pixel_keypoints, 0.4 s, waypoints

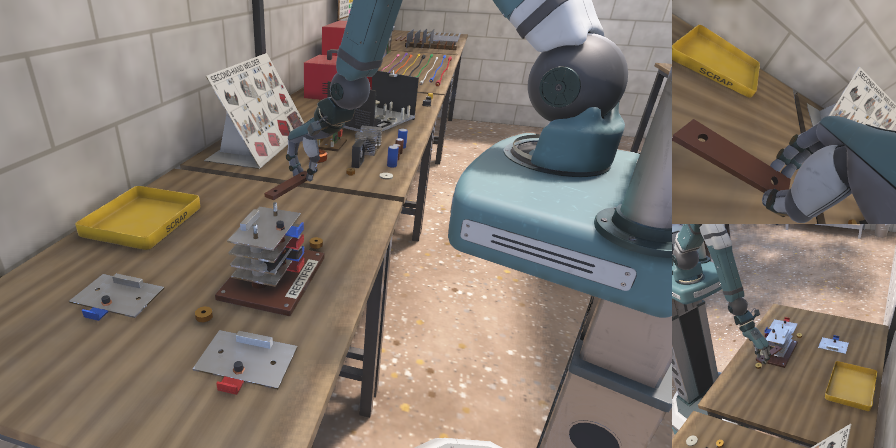R -73 -115 1042, -4 87 50, -71 -38 60, 21, tips 14 29 124, 23 63 126, 7 66 125. Base. Camera 552, 2 -87 -49

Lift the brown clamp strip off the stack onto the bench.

R472402567475473569468468560t502518494i499489497m500493497 B500500500
